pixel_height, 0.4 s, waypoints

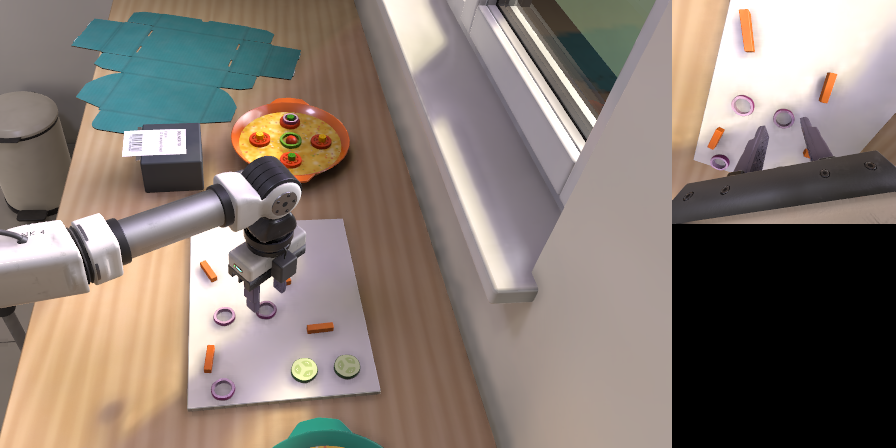R -35 758 581, -1 100 0, 68 1 73, 45. Base. Camera 815, 7 71 70, 100 -10 0

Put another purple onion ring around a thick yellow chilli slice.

R265305025 B500500500
